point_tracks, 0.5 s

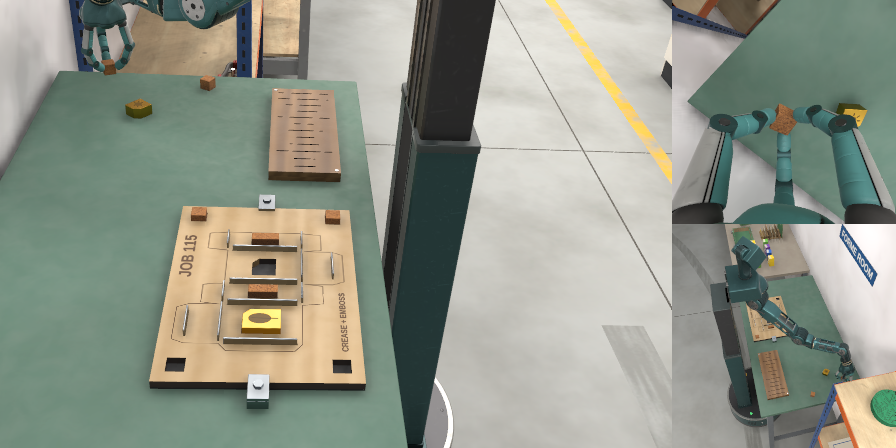R -499 -356 1751, -6 80 59, 41 56 -72, 25, tips 0 -20 151, 19 11 153, -19 11 152. Base. Camera 853, 6 -81 -59
0: (101.2, 8.0, 1.680)
1: (105.3, 56.5, 1.768)
2: (109.6, 65.1, 1.735)
3: (0.000, -0.020, 0.151)
4: (0.019, 0.011, 0.153)
5: (-0.019, 0.011, 0.152)
base: (0.000, 0.000, 0.000)

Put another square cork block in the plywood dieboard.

0: (84.1, 32.1, 1.569)
1: (89.1, 84.3, 1.650)
2: (93.8, 90.5, 1.630)
3: (0.000, -0.011, 0.148)
4: (0.003, 0.002, 0.145)
5: (-0.003, 0.004, 0.145)
